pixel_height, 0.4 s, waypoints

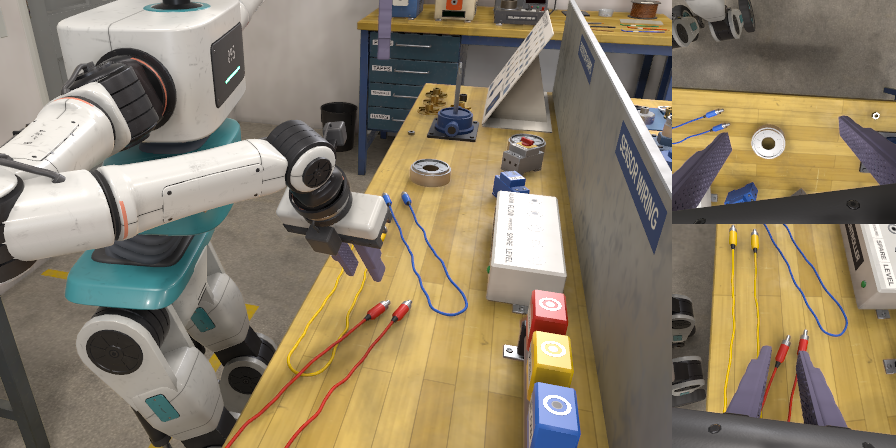R 40 444 690, 30 83 46, 89 -7 -45, 30. L 104 264 1299, 0 100 0, 7 0 100, 128. Base. Camera 548, 0 48 88, 100 0 0

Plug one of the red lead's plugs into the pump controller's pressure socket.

R361298051509529504500 L383046284
